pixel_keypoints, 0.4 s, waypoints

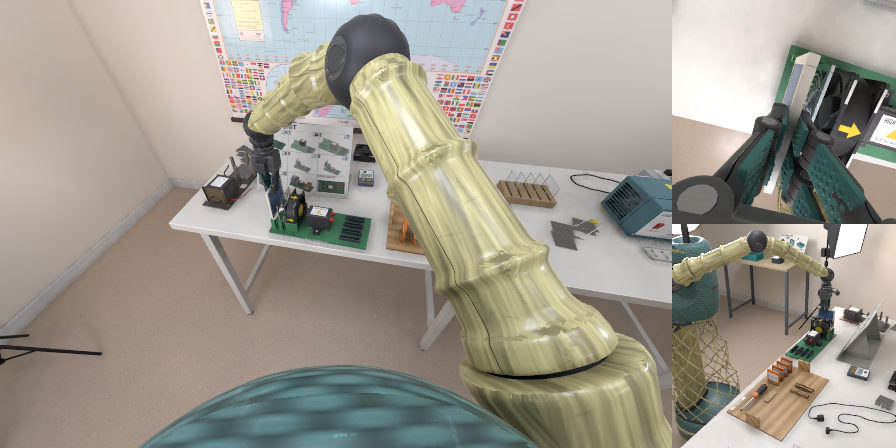R -229 -130 905, -1 69 72, 97 17 -15, 7. Camera 731, 0 -70 -72

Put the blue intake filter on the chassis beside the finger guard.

R430405507435447506438449508
